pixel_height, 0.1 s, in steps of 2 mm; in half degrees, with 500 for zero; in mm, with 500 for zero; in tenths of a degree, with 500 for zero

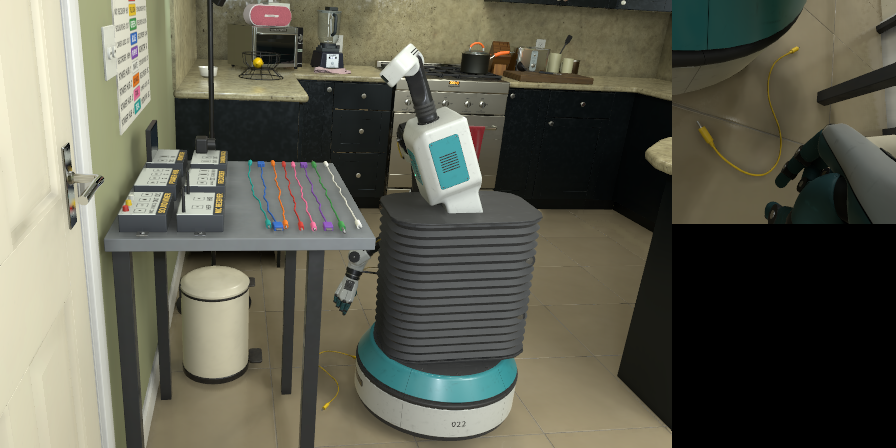R 102 1150 2159, -13 94 30, -29 26 -92, 7, tips 15 31 124, 16 62 126, 6 44 75, -10 40 66, -21 39 60. Base. Camera 1338, 2 34 94, 100 -6 0

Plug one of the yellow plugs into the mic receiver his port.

R344314083500500500499t500500500i500500499m500500499r500500499l500500500 B500500500
